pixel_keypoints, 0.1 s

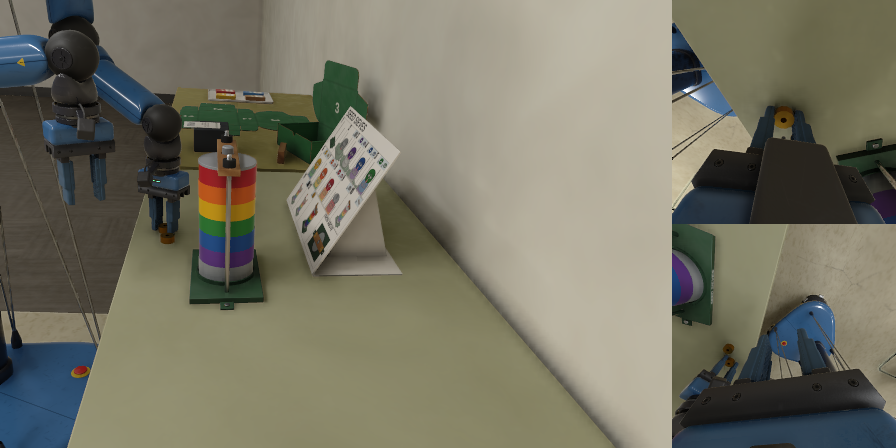R -422 -51 931, -9 92 38, -75 19 -63, 38. L -370 2 1201, -9 92 38, 95 20 -25, 28. Base. Camera 513, 9 -92 -38

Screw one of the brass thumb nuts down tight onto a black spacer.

R243348500 L328411495333491498325489493 B500500500
